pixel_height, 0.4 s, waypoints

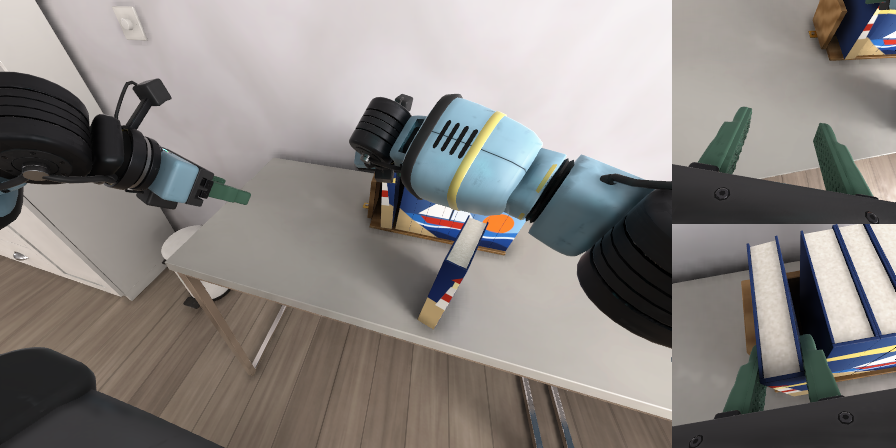R 121 288 494, 28 68 68, 95 -9 -30, 29. L -174 234 339, 44 69 58, 80 0 -60, 57. Base. Head 17 42. Camera 463, 0 67 74, 100 0 0

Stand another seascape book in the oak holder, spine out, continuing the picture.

R390168175501500499489 L227189229 B500500500
